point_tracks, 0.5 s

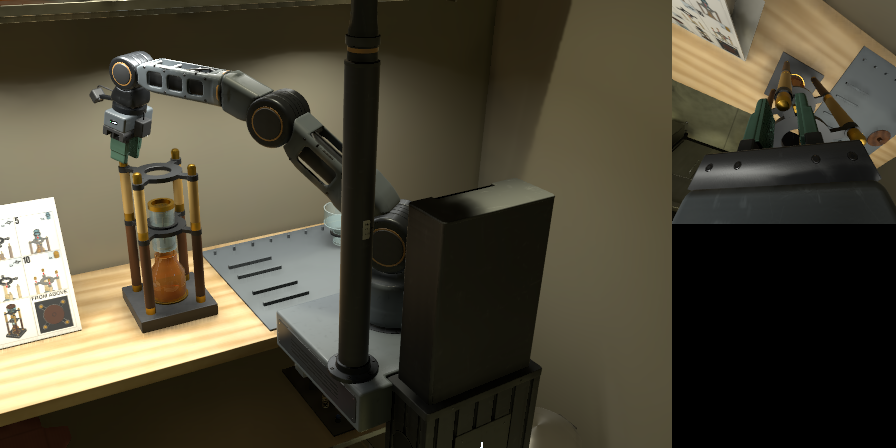R -455 -154 1557, -23 84 49, 40 -38 84, 28. Base. Camera 880, 2 -91 -41
0: (129.2, 100.5, 1.498)
1: (117.0, 155.2, 1.536)
2: (131.3, 148.6, 1.577)
base: (0.000, 0.000, 0.000)

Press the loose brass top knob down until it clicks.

0: (131.2, 97.6, 1.493)
1: (122.3, 150.3, 1.544)
2: (128.3, 147.6, 1.561)
